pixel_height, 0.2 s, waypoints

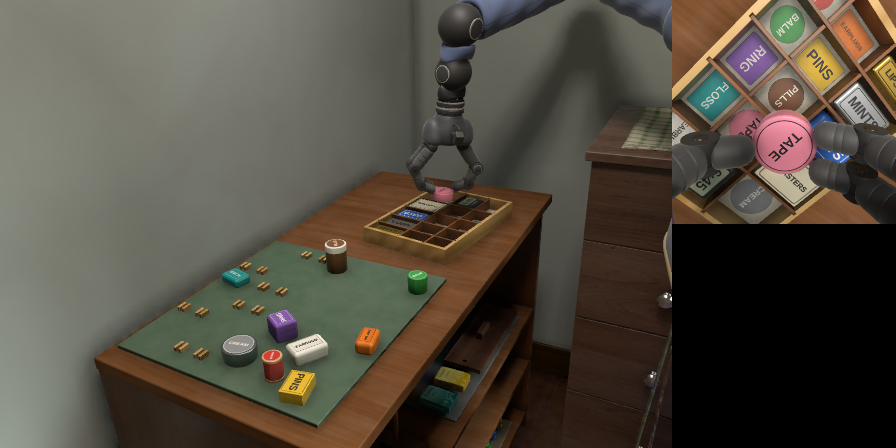R 210 499 1288, -8 100 -1, -99 -8 -7, 40, tips 0 -33 159, 15 30 160, -15 30 161. Camera 597, -3 40 91, 100 7 0

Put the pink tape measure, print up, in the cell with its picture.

R453189088501501499485t500506498i500496498m500496498
